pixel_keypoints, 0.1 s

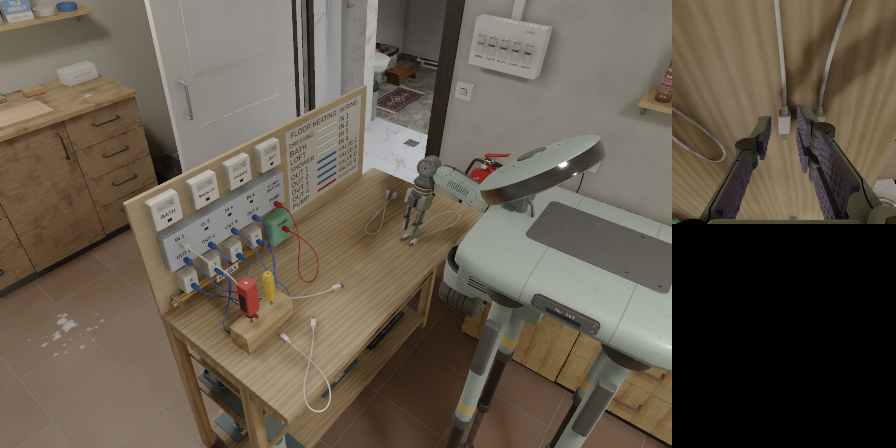R 272 14 1735, -21 87 46, 66 47 -59, 27. Base. Camera 1919, 1 -79 -62

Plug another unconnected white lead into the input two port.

R580466505567505505576514505 B500500500
